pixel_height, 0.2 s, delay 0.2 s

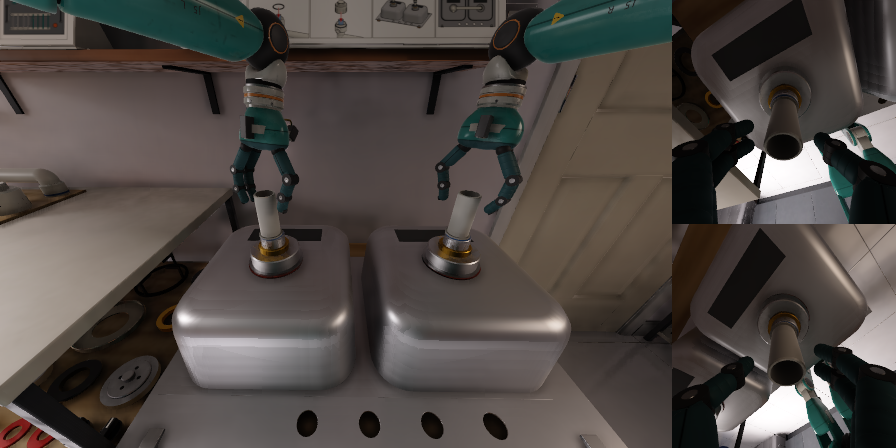R 240 163 378, -11 98 -15, 70 -3 -72, 65, tips 0 -42 145, 12 41 147, -12 41 146. L -129 163 375, -11 98 -16, 86 1 -50, 65, tips 0 41 146, 12 -41 147, -12 -40 146. Base. Head 0 30. Camera 268, 0 50 87, 100 0 0

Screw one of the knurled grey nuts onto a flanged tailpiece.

R457178141503500498501t500500500i500500500m500500500 L269177150504484500501t500500500i500500500m500500500 B500500500
